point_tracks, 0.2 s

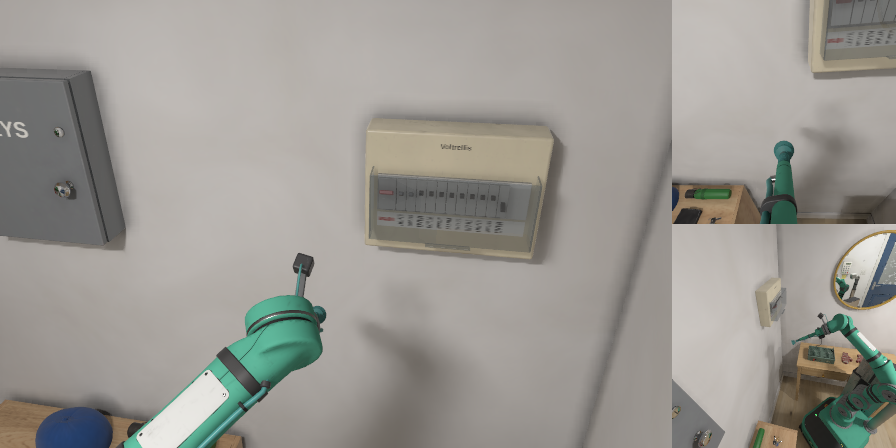R -33 163 978, 10 8 99, 99 -4 -10, 40. Camera 1850, -1 -88 -47
0: (305.9, 320.2, 0.859)
1: (299.9, 314.4, 0.981)
2: (333.0, 313.7, 0.975)

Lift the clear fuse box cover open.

0: (330.5, 323.5, 0.857)
1: (322.6, 307.1, 0.980)
2: (355.9, 307.1, 0.972)
